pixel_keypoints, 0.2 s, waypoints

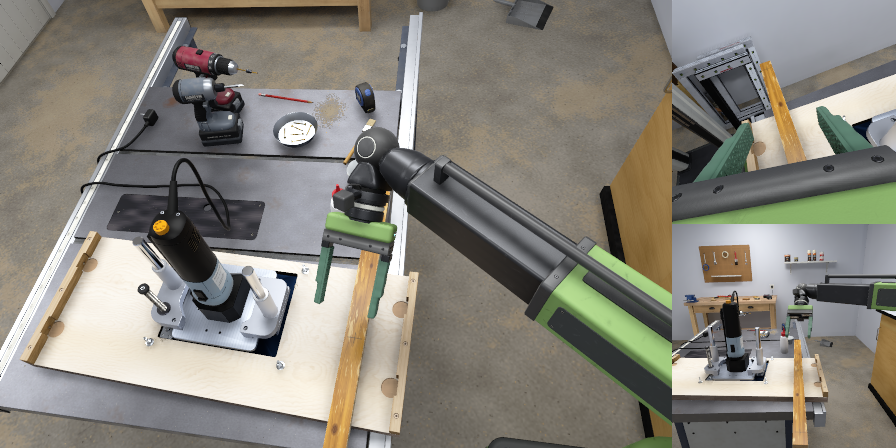R 17 131 797, -19 97 12, -94 -21 26, 82. Camera 955, -11 -54 -83

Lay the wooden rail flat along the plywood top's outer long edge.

R523513504538629504481606504
